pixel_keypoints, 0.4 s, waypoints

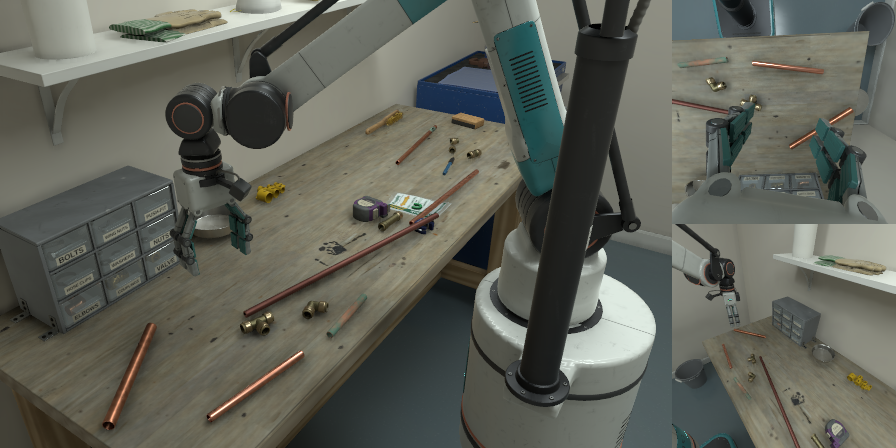R -208 50 1014, 3 88 48, -76 33 -56, 88. Camera 786, -1 -87 -49

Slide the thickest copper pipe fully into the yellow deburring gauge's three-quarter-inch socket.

R316509495354593476301610509
